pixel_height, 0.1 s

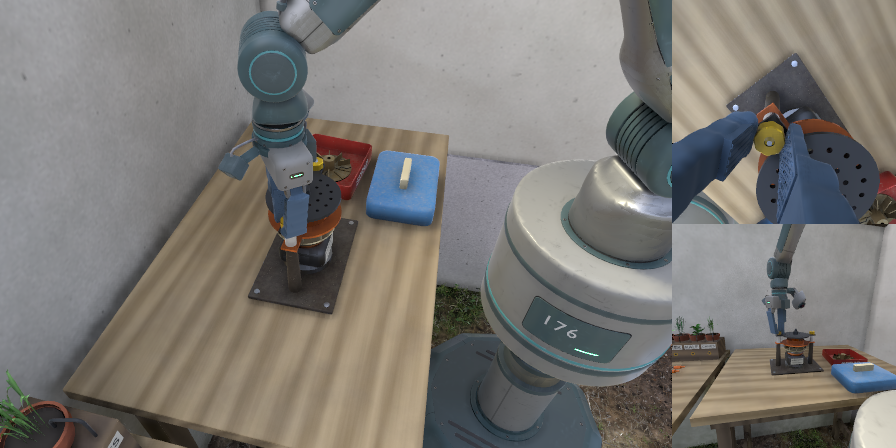R -75 451 488, -2 100 5, -41 -5 91, 24. Base. Camera 620, 0 69 72, 100 0 0

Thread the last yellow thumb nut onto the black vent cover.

R285215168500503500476 B500500500
